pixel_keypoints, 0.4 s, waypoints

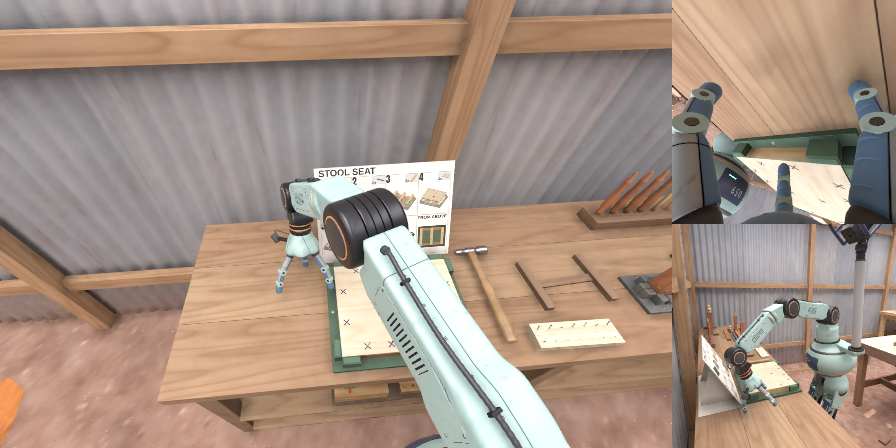R -89 157 846, 4 92 39, 83 -25 50, 142, tips 0 -82 146, 73 41 146, -71 41 146. Base. Head -5 48. Camera 1564, 0 -67 -74

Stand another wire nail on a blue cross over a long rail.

R463524501441594500490567501t500501500i499500500m500500500 B500500500
